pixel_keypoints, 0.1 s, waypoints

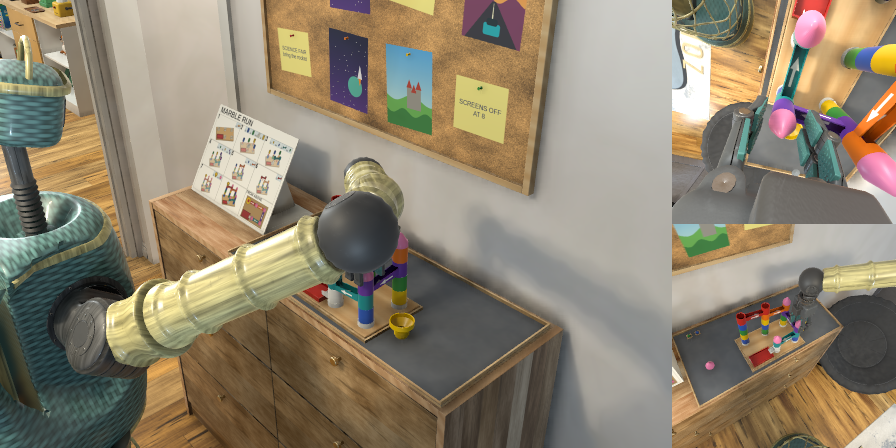R 65 104 1548, 3 87 49, 76 -34 55, 52. Base. Camera 1026, -3 -87 -49

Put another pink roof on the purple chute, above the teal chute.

R527498499515577498540557501 B500500500
